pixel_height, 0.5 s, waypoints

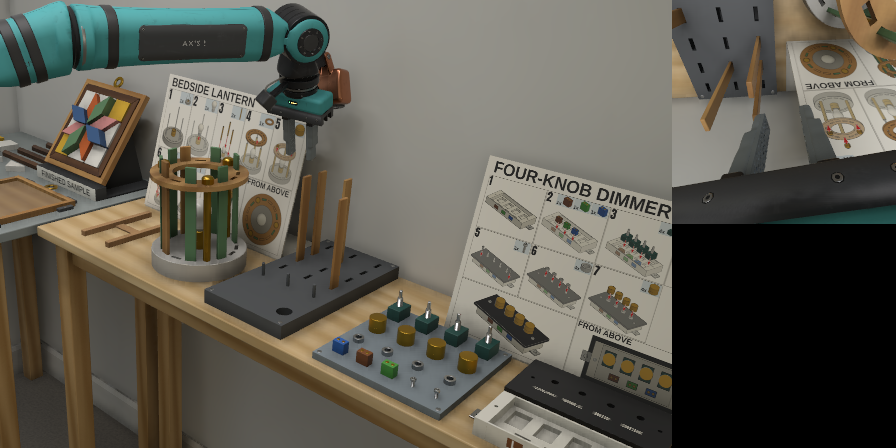R -38 383 1350, 6 97 24, -90 -6 44, 32. Camera 619, 3 36 93, 100 -7 0

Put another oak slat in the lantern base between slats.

R319172191497524494500
